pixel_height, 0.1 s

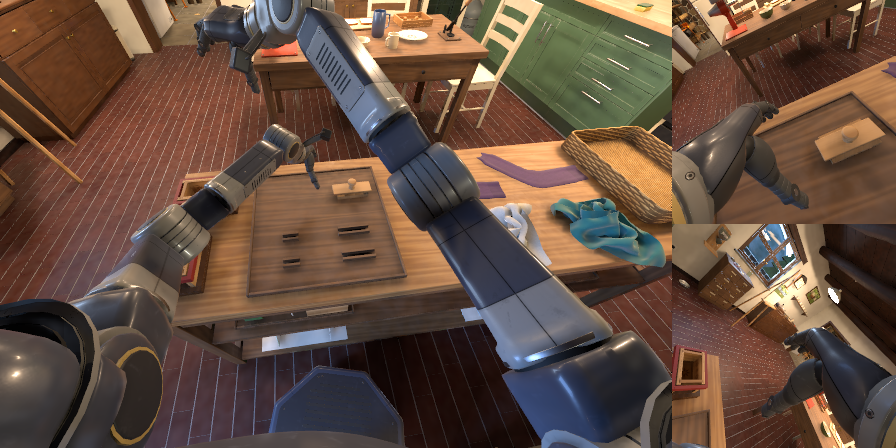R -214 218 551, -33 84 44, -81 -49 31, 96, tips 15 -12 123, 21 106 124, 4 106 125, -13 107 122, -28 104 102. L -65 549 621, 30 95 4, 14 -1 -99, 96, tips 15 26 115, 21 -120 115, 4 -121 117, -12 -121 113, -28 -116 94. Base. Camera 671, 0 80 60, 100 0 0

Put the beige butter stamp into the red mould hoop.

R229068453t500500500r500500500 L331169123502500494500t500500500i500500500m500500500r500500500l500498499 B500500500
